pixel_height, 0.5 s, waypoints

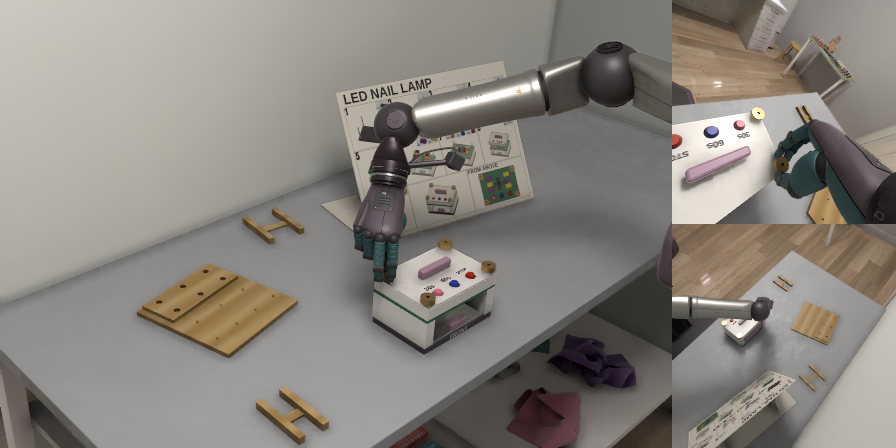R 110 784 1243, 0 100 0, -21 0 -98, 15, tips 11 31 124, 24 60 125, 7 64 125, -10 41 57, -22 41 52. Base. Camera 891, 2 49 87, 100 -3 0

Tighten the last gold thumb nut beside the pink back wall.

R386266111500501499505t499496500i500503500m500503500r501500500l500500500 B500500500
